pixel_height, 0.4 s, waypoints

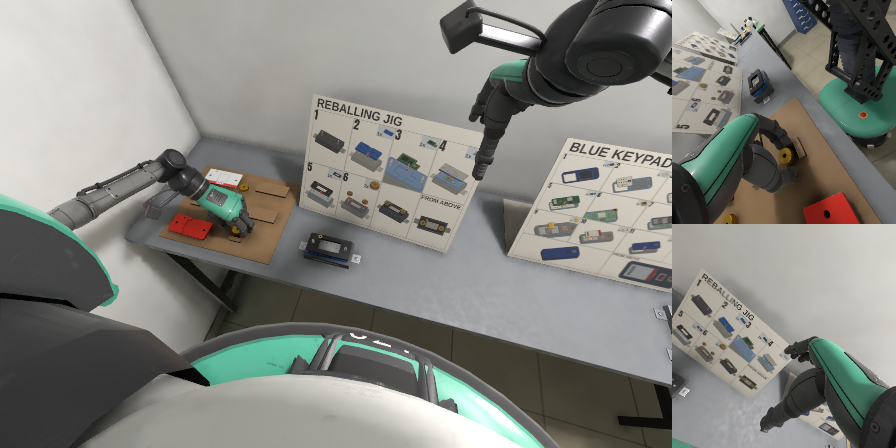R 202 275 310, 0 100 0, 25 0 97, 96, tips 15 -12 123, 21 106 124, 4 106 125, -13 107 122, -28 104 102. L -268 644 384, 1 100 -1, -96 1 27, 34, tips 15 -22 124, 24 -71 125, 6 -71 125, -10 -40 66, -21 -39 59. Base. Camera 666, 0 85 53, 100 0 0

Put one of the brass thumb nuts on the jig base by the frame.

R478140391 L234229022501501501491t500496500i500505500m500505500r500500499l499500500 B500500500
